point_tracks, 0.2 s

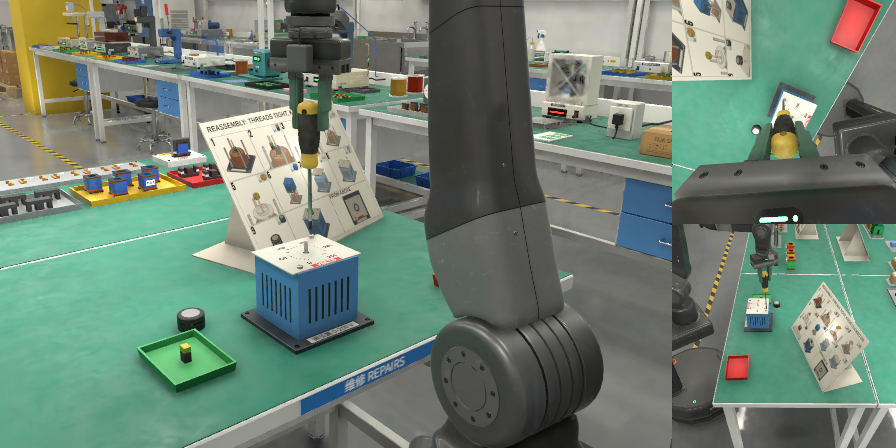R -38 -154 967, -1 95 32, 92 14 -38, 31. Base. Camera 469, 1 -95 -32
0: (309.4, 37.5, 0.928)
1: (294.4, 119.1, 0.976)
2: (324.9, 121.8, 0.957)
base: (0.000, 0.000, 0.000)

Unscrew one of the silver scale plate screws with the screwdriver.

0: (309.2, 38.0, 0.928)
1: (301.5, 118.9, 0.982)
2: (317.5, 122.9, 0.952)
